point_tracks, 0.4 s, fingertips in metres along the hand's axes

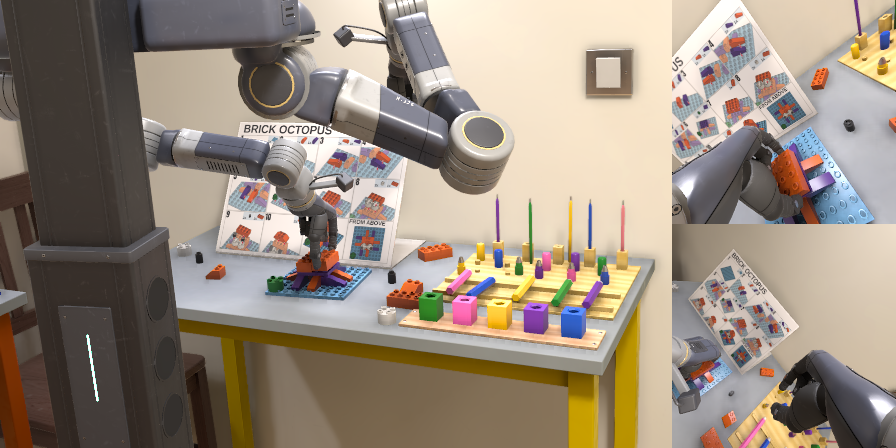R 118 -173 1629, 7 96 28, 11 -28 95, 9, tips 15 30 124, 15 64 126, 6 43 74, -10 40 66, -22 40 59. L -22 61 1775, 7 96 27, -36 28 -89, 39, tips 15 -10 124, 15 -83 125, 6 -45 63, -11 -43 56, -22 -42 51. Base. Camera 600, -7 -96 -27
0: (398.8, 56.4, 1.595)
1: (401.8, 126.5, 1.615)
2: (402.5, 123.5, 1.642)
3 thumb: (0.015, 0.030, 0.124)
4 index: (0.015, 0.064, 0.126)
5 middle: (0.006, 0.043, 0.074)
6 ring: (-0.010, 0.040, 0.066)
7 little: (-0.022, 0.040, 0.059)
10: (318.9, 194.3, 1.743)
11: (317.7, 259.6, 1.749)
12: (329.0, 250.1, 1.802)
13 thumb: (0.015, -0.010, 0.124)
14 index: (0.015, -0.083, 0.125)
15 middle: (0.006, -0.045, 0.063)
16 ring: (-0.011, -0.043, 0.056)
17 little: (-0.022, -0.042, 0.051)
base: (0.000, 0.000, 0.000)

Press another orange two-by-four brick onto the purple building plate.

0: (398.7, 56.4, 1.596)
1: (401.7, 126.4, 1.615)
2: (402.4, 123.5, 1.642)
3 thumb: (0.015, 0.029, 0.124)
4 index: (0.015, 0.063, 0.126)
7 little: (-0.021, 0.040, 0.059)
10: (320.3, 195.0, 1.743)
11: (320.4, 259.0, 1.757)
12: (328.9, 251.9, 1.796)
13 thumb: (0.016, -0.028, 0.123)
14 index: (0.017, -0.064, 0.123)
16 ring: (-0.011, -0.044, 0.055)
